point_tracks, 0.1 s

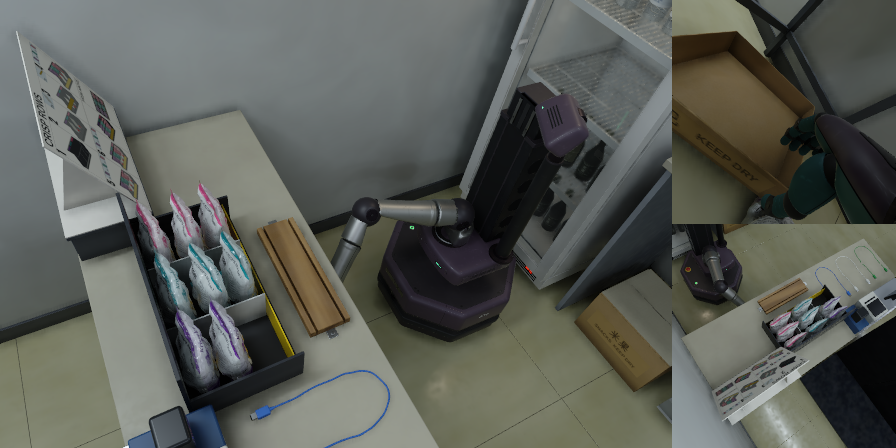R -191 334 1917, -15 47 87, -90 -42 7, 66, tips 15 6 124, 21 87 125, 4 87 125, -12 88 121, -28 89 109. Base. Camera 1896, 8 -63 -77
0: (285.8, 301.8, 1.813)
1: (294.0, 317.6, 1.914)
2: (273.3, 307.6, 1.920)
3: (0.015, 0.006, 0.124)
4: (0.021, 0.087, 0.125)
5: (0.004, 0.087, 0.125)
6: (-0.012, 0.088, 0.121)
7: (-0.028, 0.089, 0.109)
base: (0.000, 0.000, 0.000)

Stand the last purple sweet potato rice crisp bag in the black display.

0: (273.5, 309.6, 1.816)
1: (282.7, 324.6, 1.917)
2: (264.8, 314.1, 1.928)
3: (0.015, 0.011, 0.124)
4: (0.021, 0.083, 0.125)
5: (0.004, 0.082, 0.125)
6: (-0.012, 0.083, 0.121)
7: (-0.028, 0.084, 0.109)
